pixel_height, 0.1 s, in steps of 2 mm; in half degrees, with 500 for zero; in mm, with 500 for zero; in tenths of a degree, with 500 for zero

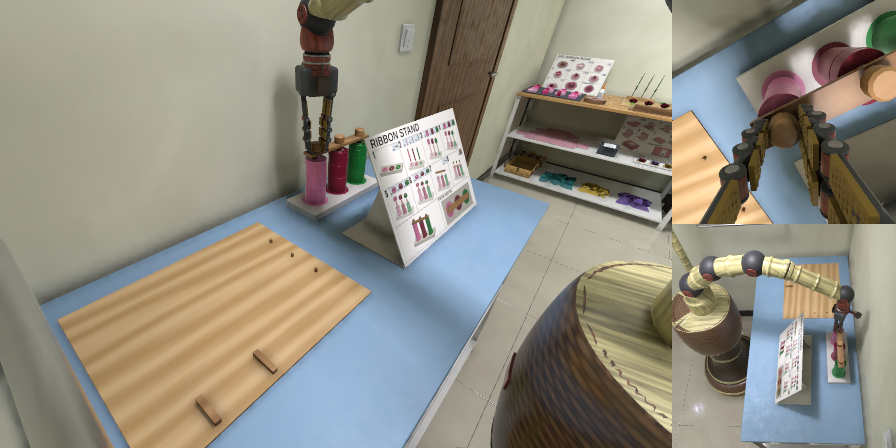R -37 286 810, 1 100 0, 91 -1 41, 28. Base. Camera 1262, 3 55 83, 100 -5 0

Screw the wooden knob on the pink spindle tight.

R315141488500525501490 B500500500
